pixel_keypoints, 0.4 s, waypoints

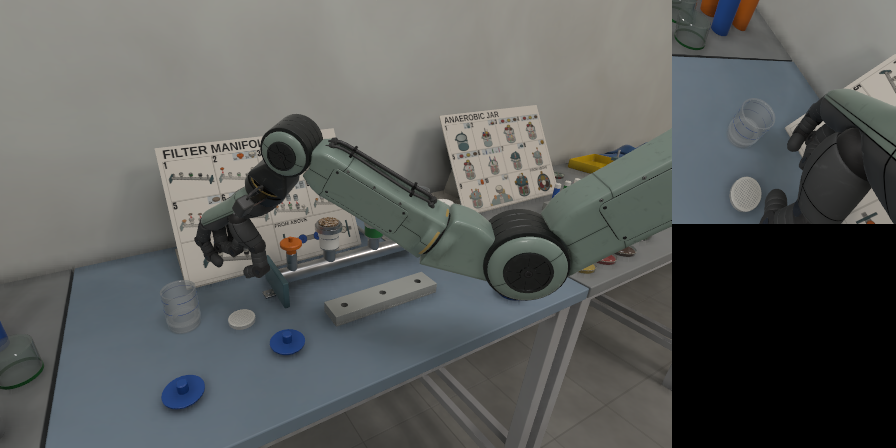R -175 80 672, 0 90 43, -87 -21 45, 32, tips 21 21 131, 21 91 133, 8 52 89, -13 49 80. Camera 473, 0 -90 -43

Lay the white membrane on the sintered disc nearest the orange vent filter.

R392491515413590512388577515t500499500i500500500m500500500r500500500
